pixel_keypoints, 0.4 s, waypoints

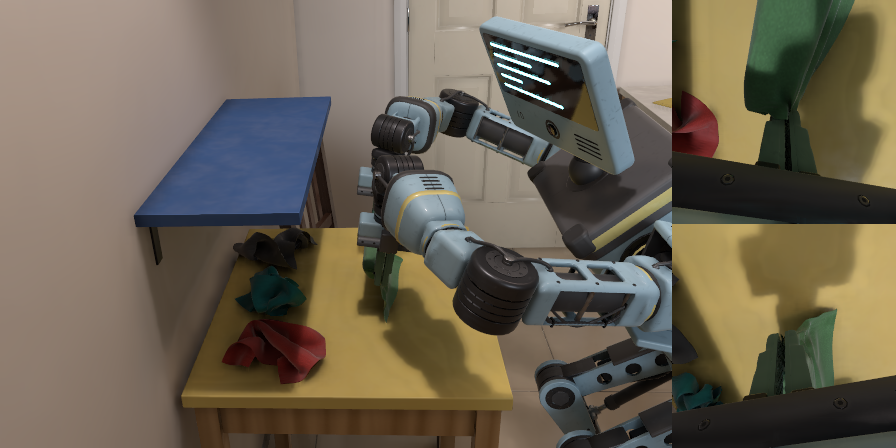R 91 1 1427, -12 89 44, 99 13 0, 4. L 85 101 1225, -11 89 43, 99 13 0, 2. Base. Camera 715, -5 -90 -44

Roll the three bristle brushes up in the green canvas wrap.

R551395524532467522540470523 L555459528544543527530538526
